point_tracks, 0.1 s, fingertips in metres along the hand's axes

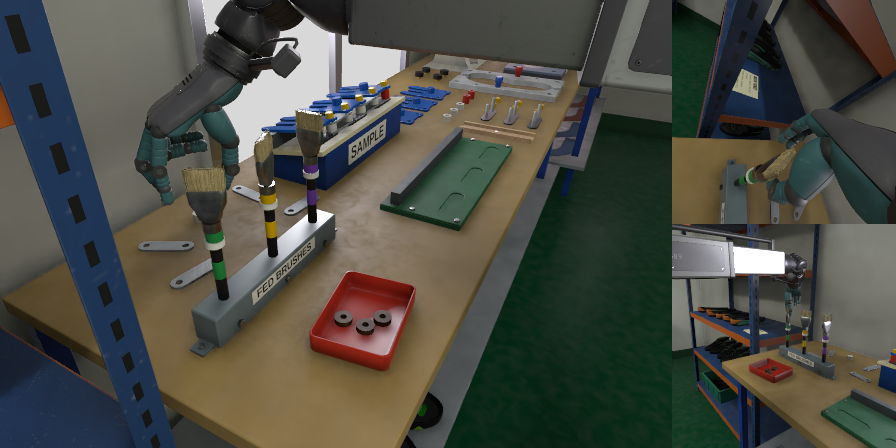R -164 -45 557, 0 85 53, -92 21 -33, 51, tips 12 15 121, 24 81 123, 7 81 123, -9 31 78, -18 33 70. Camera 480, 0 -85 -53
0: (176.5, 80.9, 0.493)
1: (224.7, 179.1, 0.569)
2: (163.0, 190.1, 0.546)
3 thumb: (0.012, 0.015, 0.121)
4 index: (0.024, 0.081, 0.123)
5 middle: (0.007, 0.081, 0.123)
6 ring: (-0.009, 0.031, 0.078)
7 little: (-0.018, 0.033, 0.070)

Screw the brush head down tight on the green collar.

0: (177.0, 84.3, 0.484)
1: (227.3, 183.1, 0.560)
2: (163.0, 196.2, 0.534)
3 thumb: (0.015, 0.013, 0.121)
